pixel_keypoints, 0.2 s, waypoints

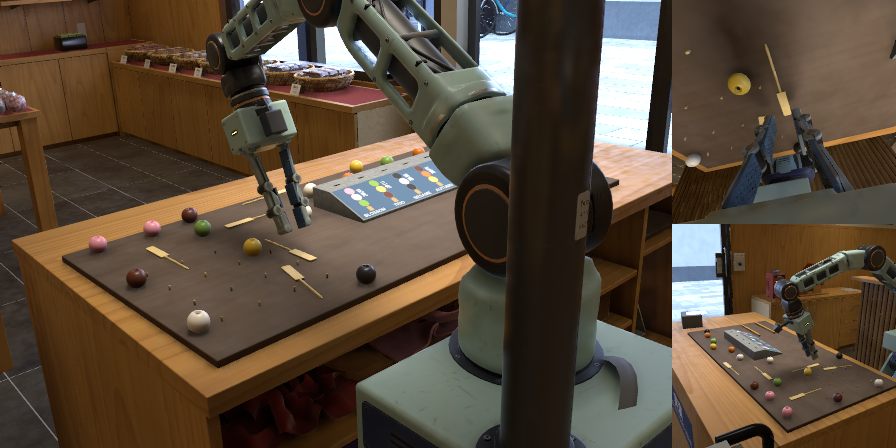R -72 -10 1152, 33 94 1, 74 -27 61, 27. Base. Camera 468, -5 -93 -35

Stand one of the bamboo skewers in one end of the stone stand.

R431386503 B500500500
